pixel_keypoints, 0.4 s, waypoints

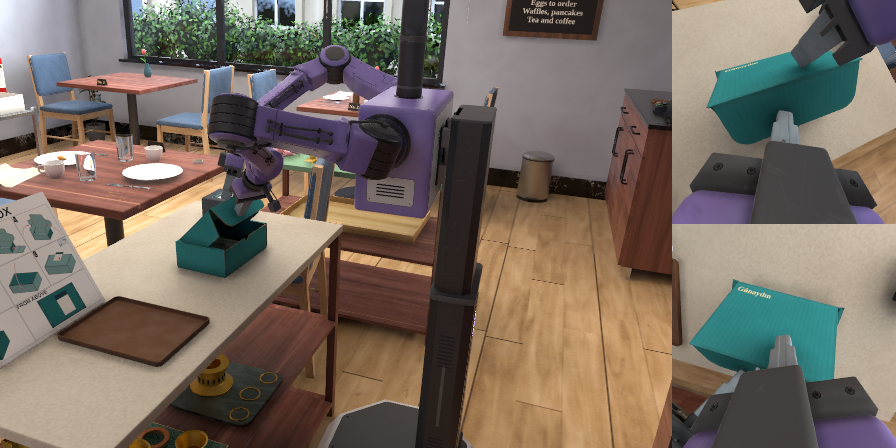R -312 -83 1681, -30 92 24, -5 -26 96, 0. L -261 -39 1606, -40 55 73, 79 -21 58, 0. Base. Camera 722, 3 -93 -36

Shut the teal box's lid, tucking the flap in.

R406407500395468501396465501 L417464510406501508401503508 B500500500
